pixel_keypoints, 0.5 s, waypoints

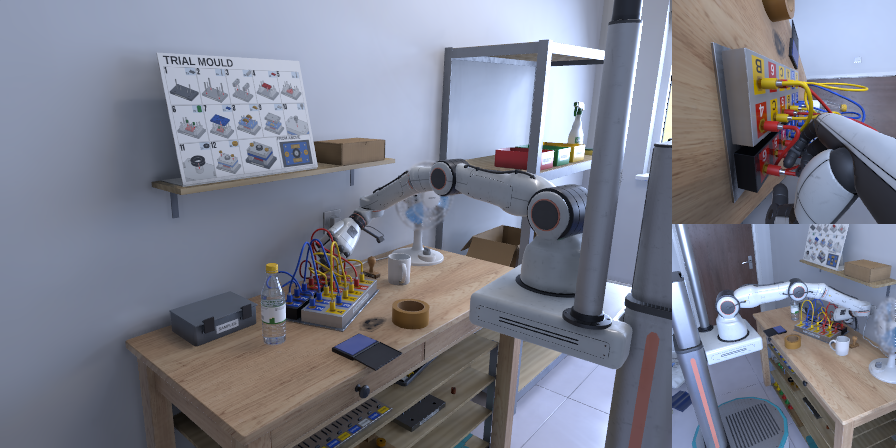R -56 149 1707, -74 64 20, -5 25 -97, 15, tips 25 41 155, 25 93 157, 9 61 105, -14 57 97, -31 56 85. Base. Camera 641, 0 -97 -25

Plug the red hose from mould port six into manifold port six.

R511528499485559497484562502t500501500i500500500m500500501r501500497l500500500
